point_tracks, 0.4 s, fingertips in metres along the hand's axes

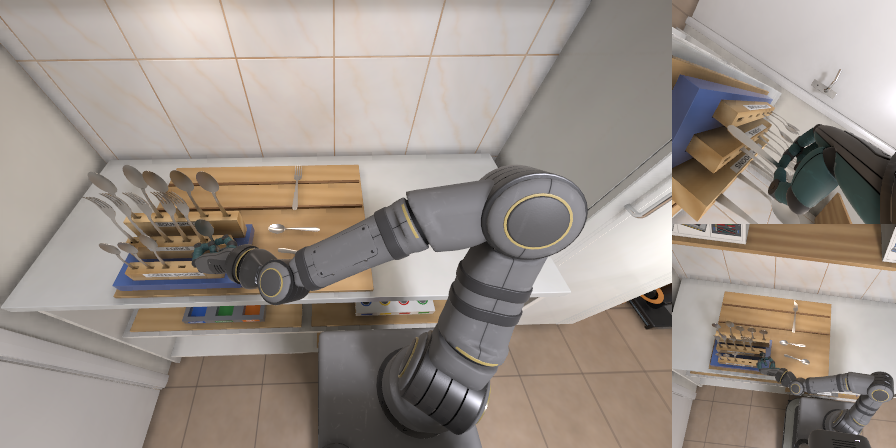R -243 31 521, -39 -53 75, -91 34 -23, 0, tips 15 31 90, 16 45 92, 5 37 55. Base. Head -2 53. Camera 595, 0 -60 -80
0: (214.5, 281.3, 0.431)
1: (216.9, 237.1, 0.523)
2: (206.6, 240.7, 0.519)
3 thumb: (0.015, 0.031, 0.090)
4 index: (0.016, 0.045, 0.092)
5 middle: (0.005, 0.037, 0.055)
base: (0.000, 0.000, 0.000)
head: (-0.034, 0.927)

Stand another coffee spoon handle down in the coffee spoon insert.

0: (185.2, 303.9, 0.429)
1: (173.4, 246.2, 0.489)
2: (161.9, 251.2, 0.482)
3 thumb: (0.016, 0.033, 0.089)
4 index: (0.017, 0.042, 0.091)
